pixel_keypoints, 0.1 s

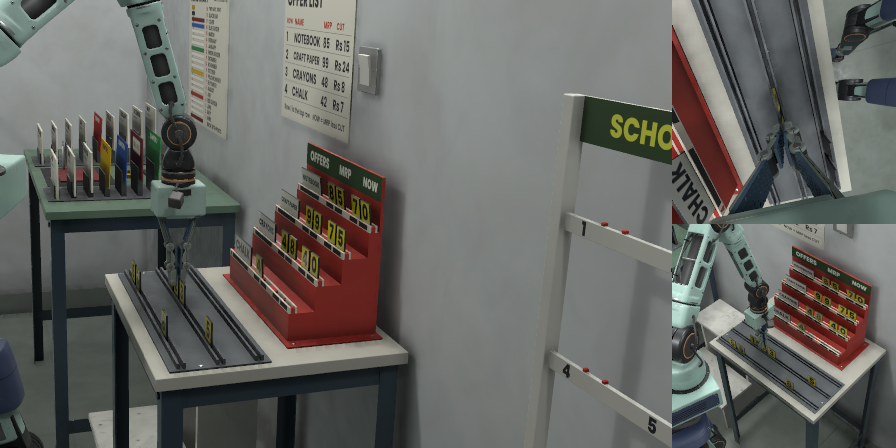R -309 98 1739, -6 97 23, -93 4 -38, 3. Base. Camera 572, 5 -97 -24

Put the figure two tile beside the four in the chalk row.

R342476498346565498338566499
